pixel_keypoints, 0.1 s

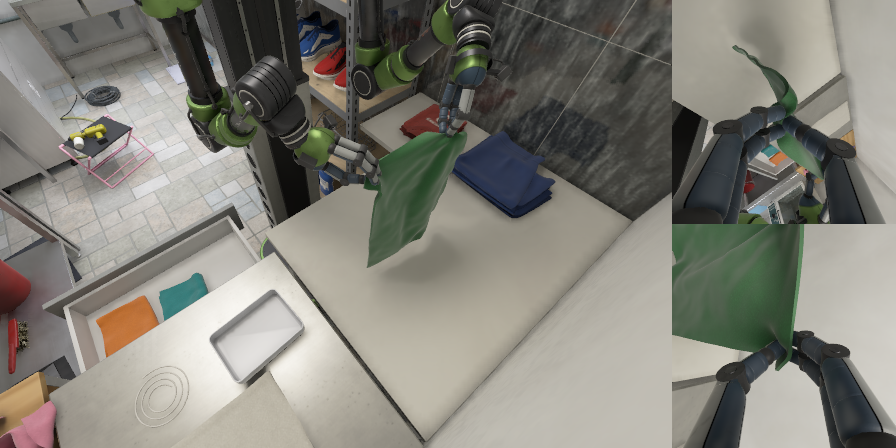R 65 -89 590, 90 43 11, 32 -45 -83, 0, tips 0 -6 146, 12 5 147, -12 6 148. L 239 -200 658, -12 84 53, 1 54 -84, 0, tips 0 7 145, 12 -7 146, -12 -5 146. Base. Camera 1710, -2 -57 -82

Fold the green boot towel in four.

R476384500530433504537422496t500528483i500479488m500477488 L632262500615360496611354504t500476486i500519491m500518490 B500500500
